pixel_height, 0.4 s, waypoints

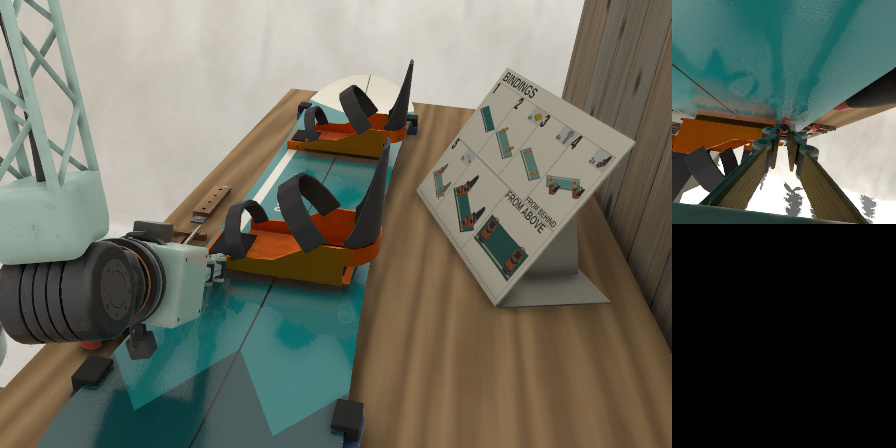R -151 457 743, 17 44 88, -98 1 19, 12. Base. Camera 483, 3 46 89, 100 -7 0

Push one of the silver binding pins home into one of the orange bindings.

R207261026500499500488
